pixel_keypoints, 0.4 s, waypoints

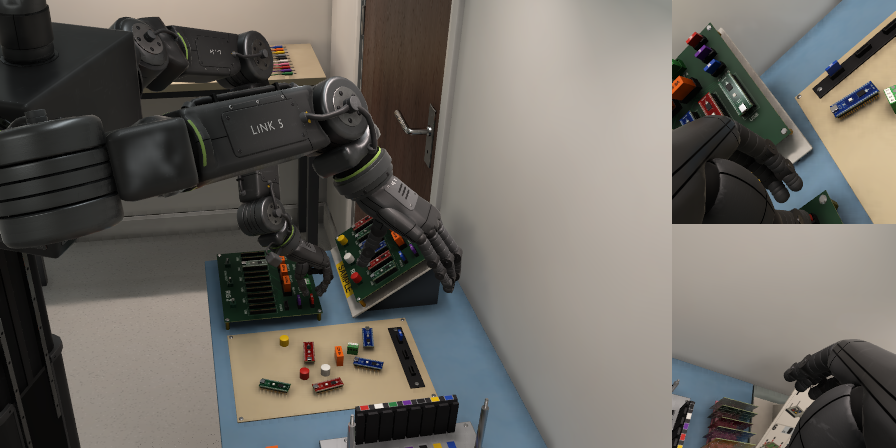R 80 48 893, -3 84 54, 97 16 -19, 81, tips 13 -10 103, 18 89 104, 3 90 105, -11 90 102, -24 88 86. L -46 130 1562, -3 84 53, -97 11 -23, 13, tips 12 -27 105, 20 -52 105, 6 -52 105, -9 -34 55, -18 -34 49. Base. Camera 1020, 3 -84 -54

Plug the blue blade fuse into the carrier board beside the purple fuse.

R579424500527552500614574500 L564559468550636470569633470t500500500i500501500m500500500r500500500l500501501 B500500500
